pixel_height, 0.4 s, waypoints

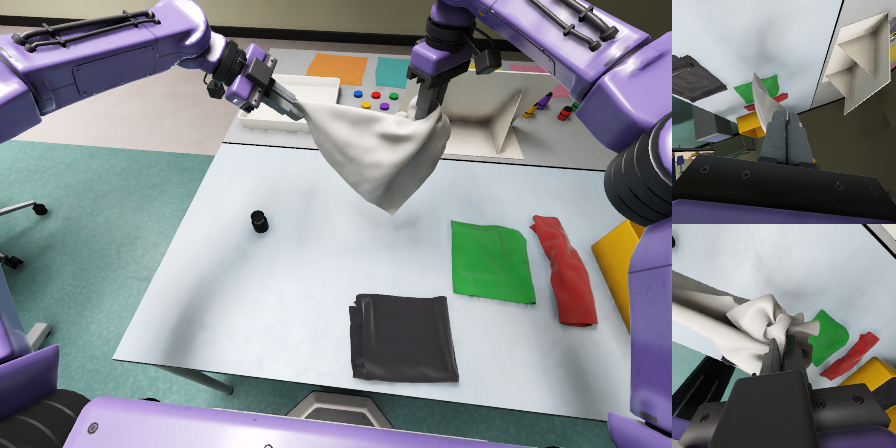R 167 330 486, 1 100 0, 80 0 59, 8. L -76 341 512, 74 67 6, 32 -43 84, 6. Base. Head 6 54. Camera 684, 0 81 58, 100 0 0

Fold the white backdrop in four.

R425113354500500500497 L296110343500500500494 B555500500
